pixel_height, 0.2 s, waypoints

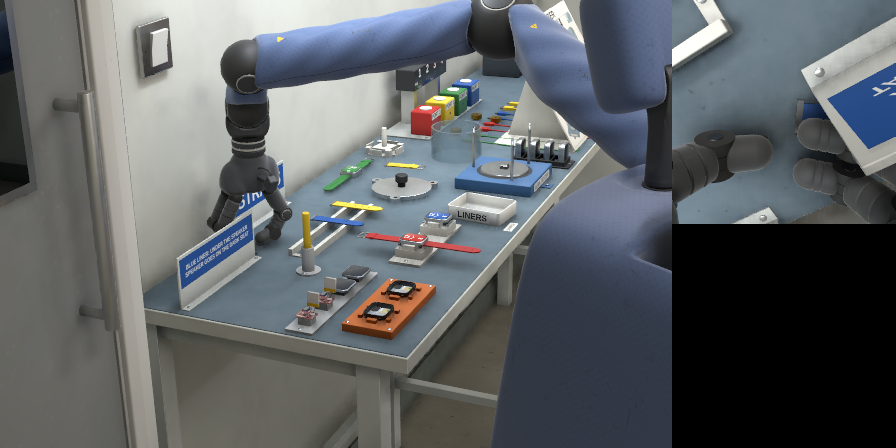R -180 762 1900, -3 100 2, -86 -2 -52, 14, tips 0 -19 159, 15 18 160, -15 17 160. Base. Camera 768, -1 36 93, 100 3 0

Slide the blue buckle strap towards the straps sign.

R259242003500517499499t500500501i500500501m500500500 B500500500
